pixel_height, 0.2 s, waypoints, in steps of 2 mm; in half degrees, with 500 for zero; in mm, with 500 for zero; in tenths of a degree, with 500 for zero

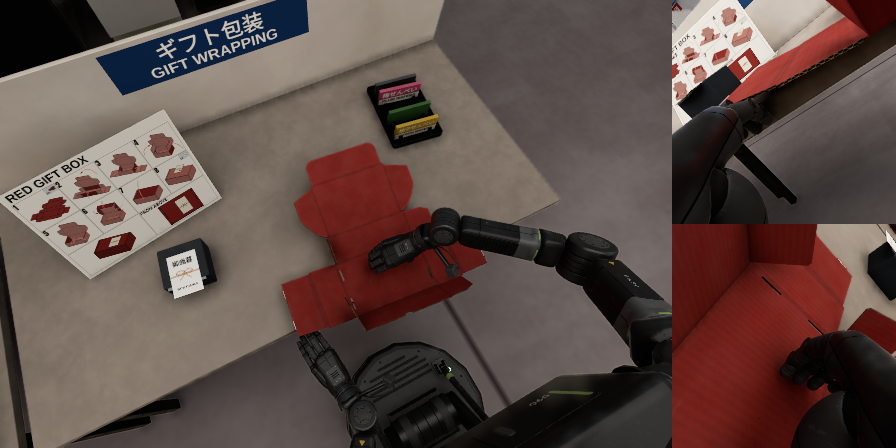R 164 1022 309, -5 99 9, -93 -1 -36, 75, tips 15 0 124, 21 89 125, 4 92 125, -12 93 121, -28 94 107. L -24 1097 84, -29 87 40, 51 50 -70, 96, tips 15 30 112, 21 -123 113, 4 -123 115, -13 -124 110, -29 -120 90. Base. Camera 1818, 1 92 39, 100 -1 0

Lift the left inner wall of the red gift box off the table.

R391265390501500497499t500503501i500502501m500499500r500500500l500499500 L320350379496511495500t500496503i500505504m500504504r500506504l501505505 B500500500
